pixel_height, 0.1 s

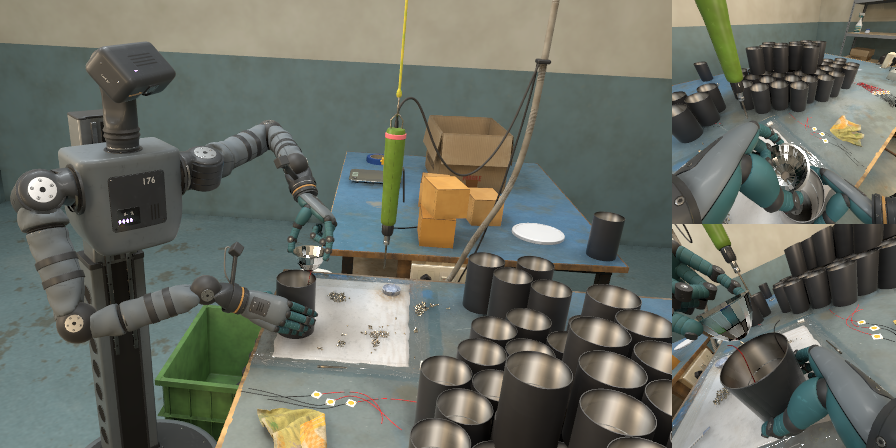R -67 684 1192, 45 53 72, 85 0 -53, 86, tips 15 -4 125, 21 98 126, 4 98 126, -13 95 122, -28 93 108. L -38 542 1207, -24 82 -52, -90 1 43, 49, tips 14 -4 124, 16 -93 126, 6 -44 64, -10 -42 57, -22 -41 52. Camera 739, 2 37 93, 100 -4 0

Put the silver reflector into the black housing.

R293308055500500500485t501509501i500495501m500498500r500498500l500501500 L297259180501506501485t501494501i499507501m500500500r500500500l500500501
